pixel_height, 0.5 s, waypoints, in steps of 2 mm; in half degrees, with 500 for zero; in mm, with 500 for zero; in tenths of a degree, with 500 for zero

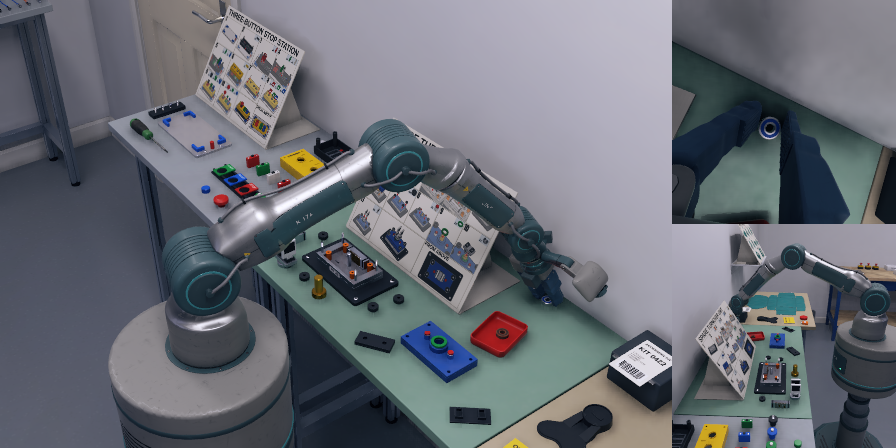R 458 1339 1573, 42 89 17, 67 -18 -72, 29. Base. Camera 2218, -1 58 81, 100 2 0

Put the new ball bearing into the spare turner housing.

R554298438500500500471 B500500500
